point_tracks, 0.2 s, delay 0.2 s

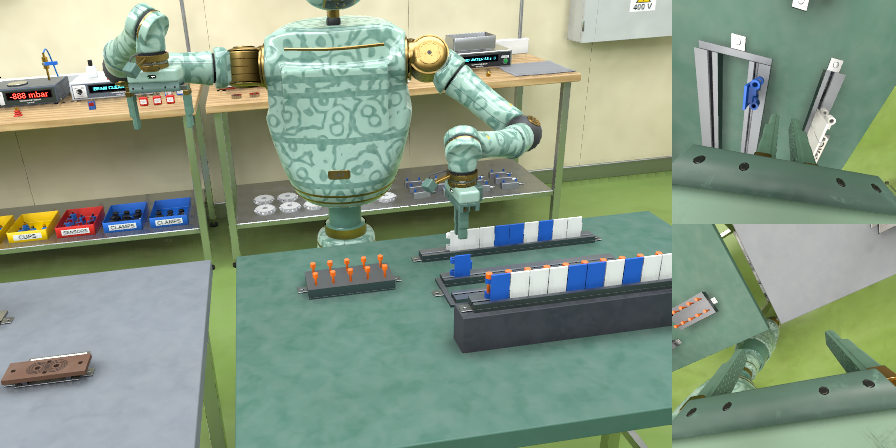R -385 -227 1422, 6 91 41, -100 3 8, 110. L 292 18 1489, 6 91 41, -14 -40 91, 16. Camera 1590, -6 -91 -41
0: (153.3, 67.2, 1.373)
1: (191.1, 120.4, 1.417)
2: (134.3, 122.7, 1.427)
10: (460.8, 182.6, 1.440)
11: (457.6, 227.5, 1.505)
12: (462.4, 233.7, 1.473)

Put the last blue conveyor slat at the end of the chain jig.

0: (153.3, 67.2, 1.373)
1: (191.1, 120.3, 1.417)
2: (134.3, 122.6, 1.427)
10: (463.3, 193.2, 1.386)
11: (459.5, 239.5, 1.451)
12: (464.4, 246.2, 1.419)
